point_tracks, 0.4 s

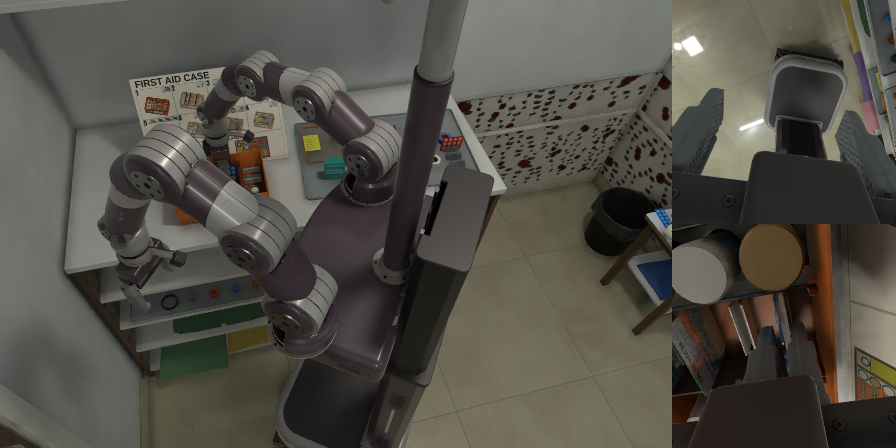R -335 -165 1512, -2 60 80, -23 -78 58, 12. L -394 134 1089, -2 61 79, 36 -74 57, 94. Base. Camera 1168, 2 -61 -80
0: (217.4, 139.0, 1.416)
1: (224.5, 172.2, 1.502)
2: (223.4, 164.6, 1.521)
10: (137.4, 253.6, 0.994)
11: (168.1, 264.0, 1.122)
12: (138.1, 306.3, 1.057)
base: (0.000, 0.000, 0.000)

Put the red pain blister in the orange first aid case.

0: (216.3, 133.9, 1.401)
1: (223.5, 167.8, 1.487)
2: (222.5, 160.2, 1.506)
10: (137.3, 253.5, 0.994)
11: (168.1, 263.9, 1.122)
12: (138.1, 306.2, 1.057)
